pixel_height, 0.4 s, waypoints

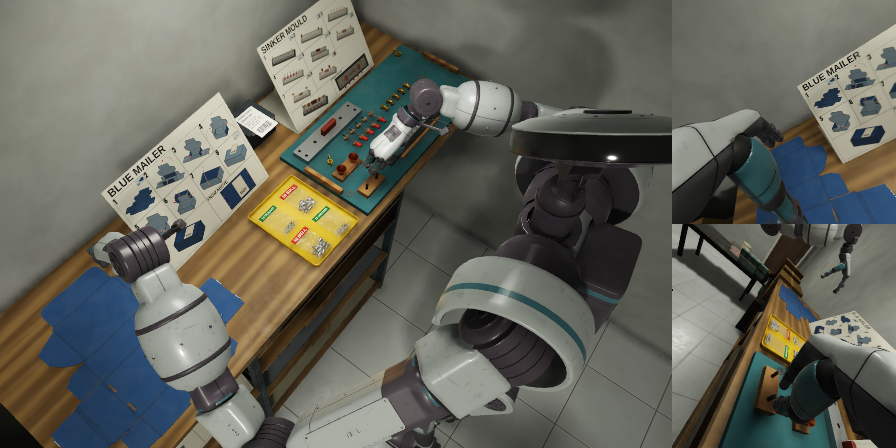R 161 1261 1002, -18 98 8, -75 -8 -65, 4, tips 22 41 154, 24 76 155, 9 55 93. L -410 1078 554, 0 100 0, 86 0 -52, 119, tips 21 13 152, 30 -130 154, 6 -130 154. Base. Camera 1342, 3 84 54, 100 -3 0

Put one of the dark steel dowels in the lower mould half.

R376171063500499500499t500500500i500500500m500500500 L132271264 B500500500
